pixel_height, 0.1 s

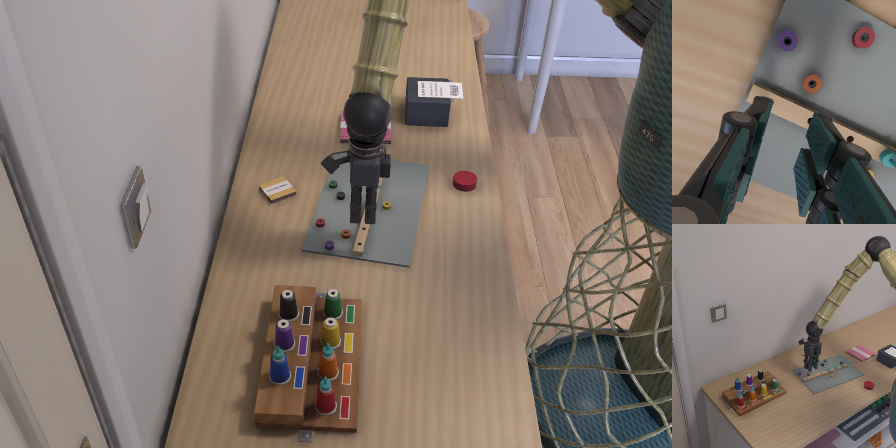R 58 978 1144, -1 100 -1, 6 1 100, 30. Base. Camera 1080, 0 67 75, 100 0 0

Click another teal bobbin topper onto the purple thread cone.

R366194095501500500500 B500500500
